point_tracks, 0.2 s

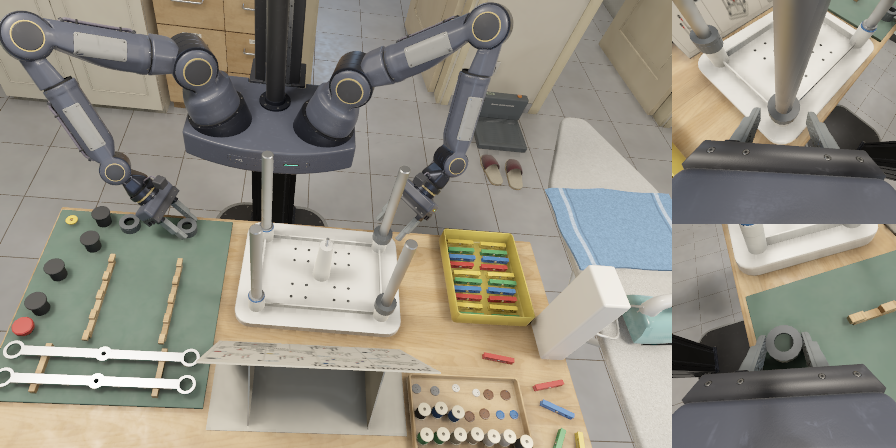R -388 6 1247, 59 62 52, -25 75 -61, 49. L 141 6 1241, -64 73 24, -61 -67 42, 66. Base. Camera 1061, 13 -60 -79
0: (149.1, 195.5, 1.185)
1: (191.4, 215.6, 1.268)
2: (179.8, 235.7, 1.226)
10: (421.2, 190.7, 1.213)
11: (378.7, 214.4, 1.259)
12: (400.7, 236.7, 1.224)
base: (0.000, 0.000, 0.000)

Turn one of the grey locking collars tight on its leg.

0: (148.6, 193.7, 1.180)
1: (189.8, 216.4, 1.258)
2: (180.9, 231.7, 1.226)
10: (421.1, 190.6, 1.213)
11: (378.7, 214.4, 1.259)
12: (400.6, 236.7, 1.223)
